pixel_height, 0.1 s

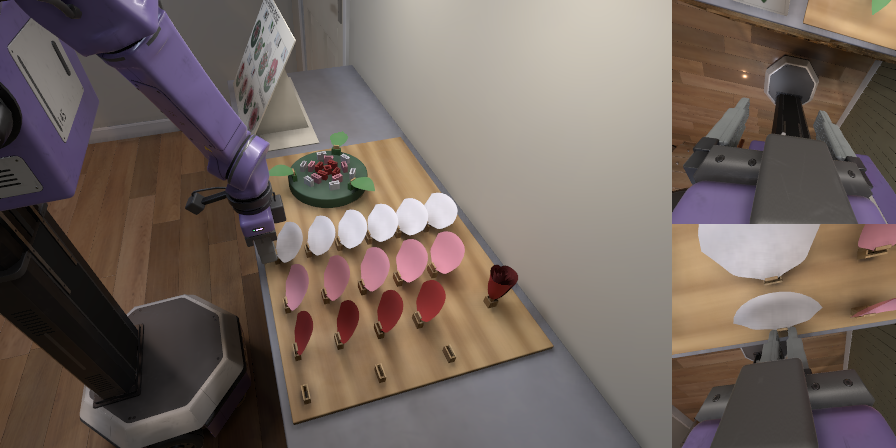R -131 519 448, 5 100 2, 27 0 -96, 13. L -360 299 749, 0 100 0, 30 0 -95, 94. Base. Camera 557, -1 71 71, 100 1 0

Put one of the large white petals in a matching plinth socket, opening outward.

R265245054501500497496 L155063257
